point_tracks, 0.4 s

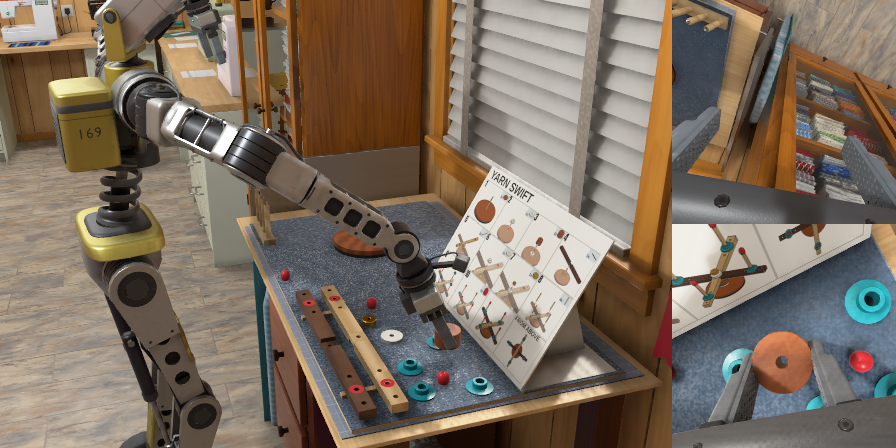R 204 203 1356, 45 82 36, 5 39 -92, 44. L -326 -452 1981, 26 84 47, -43 -34 84, 110. Base. Camera 778, -2 -92 -39
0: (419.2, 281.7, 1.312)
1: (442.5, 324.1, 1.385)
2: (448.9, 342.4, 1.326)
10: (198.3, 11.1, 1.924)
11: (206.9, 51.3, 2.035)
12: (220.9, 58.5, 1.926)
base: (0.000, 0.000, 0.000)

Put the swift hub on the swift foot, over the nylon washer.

0: (400.5, 251.1, 1.379)
1: (423.6, 293.9, 1.449)
2: (428.9, 307.5, 1.399)
10: (198.3, 11.1, 1.924)
11: (206.9, 51.3, 2.035)
12: (220.9, 58.5, 1.927)
